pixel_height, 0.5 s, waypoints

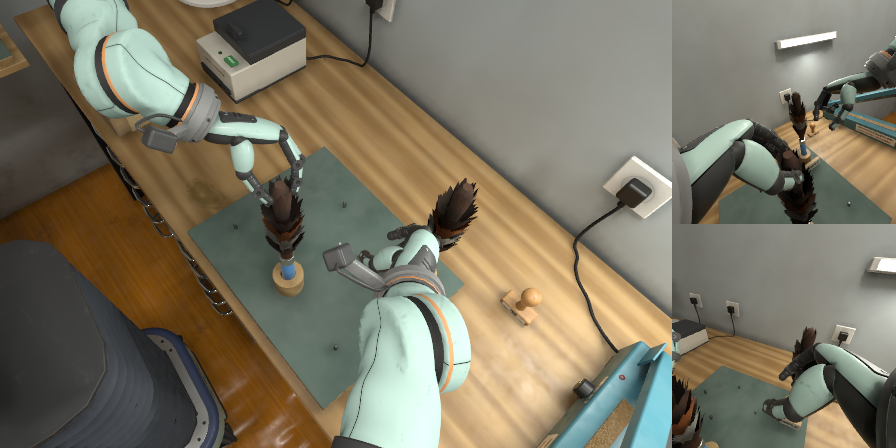R 79 481 243, -38 79 48, 78 0 62, 19, tips 13 18 105, 13 61 105, 5 37 62. L -44 459 303, 32 82 -47, -87 6 -49, 19, tips 14 -23 104, 18 -55 105, 4 -54 105. Base. Camera 764, 5 87 49, 100 -5 0

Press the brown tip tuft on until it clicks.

R380245283500500500499t500500500i500499500m500500500 L279191304501500501485t500487497i499508498m499503499 B500500500
